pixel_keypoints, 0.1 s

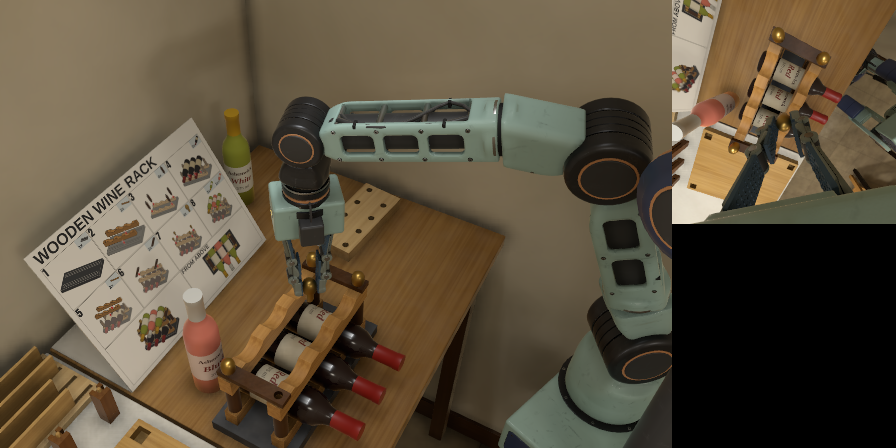R -41 85 1060, 0 70 71, 98 -13 13, 22. Base. Camera 1070, 0 -71 -71

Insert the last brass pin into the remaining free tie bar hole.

R453535450446622454468616454 B500500500
